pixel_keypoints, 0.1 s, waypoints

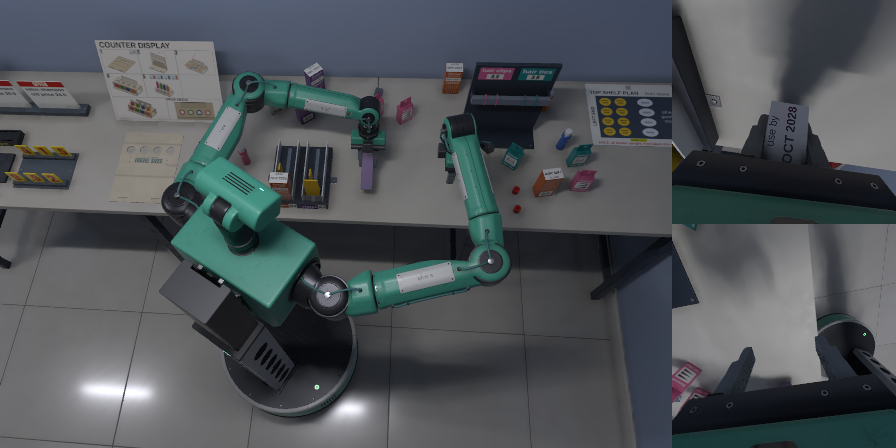R 342 -168 1622, 7 41 91, -8 91 -41, 76. L 108 -207 1825, 3 69 72, 100 5 -8, 37. Base. Camera 1658, -6 -40 -91

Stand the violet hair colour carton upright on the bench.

R617383500612395500612436500 L530372473538399489523398488 B500500500
